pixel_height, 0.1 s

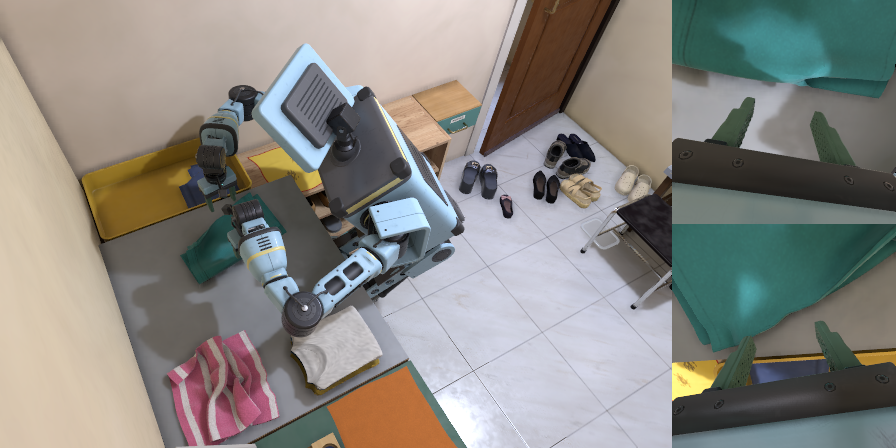R -323 1340 1080, 2 100 -1, -80 1 -59, 70. L -215 1316 885, -11 98 14, 80 0 59, 66. Base. Camera 1754, 3 80 60, 100 -4 0

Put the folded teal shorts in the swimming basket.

R223207411499500498500 L245240420498500499500 B500500500
